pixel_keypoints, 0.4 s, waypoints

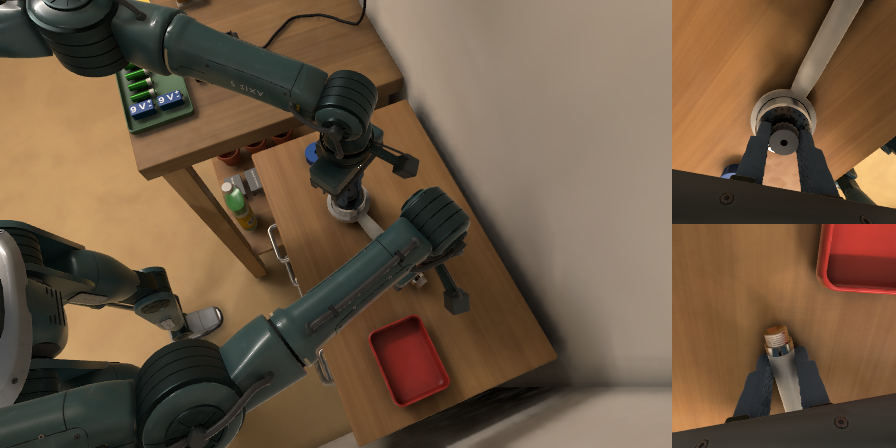R 117 72 636, 4 36 93, -78 59 -19, 23. L 19 -54 646, 4 38 92, -62 73 -28, 27. Base. Camera 636, -5 -38 -92

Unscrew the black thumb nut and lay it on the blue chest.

R584531502577559498567572505 L510381485507451493515438482
